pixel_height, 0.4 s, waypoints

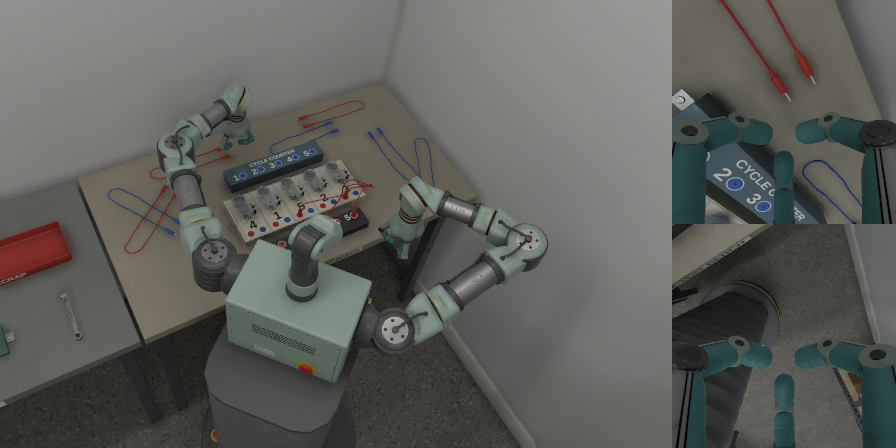R 330 1353 889, 0 100 1, 89 1 -46, 22, tips 0 -20 132, 16 9 132, -16 9 132. L -169 1448 1316, -8 98 15, -43 -18 88, 23, tips 0 20 132, 17 -10 132, -17 -10 132. Base. Camera 1540, 9 81 57, 99 -11 0

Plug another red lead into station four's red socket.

R399247187499500500502t500499500i501501501m499501501 L231144060502497500501t500500500i500500500m500500500 B500500500
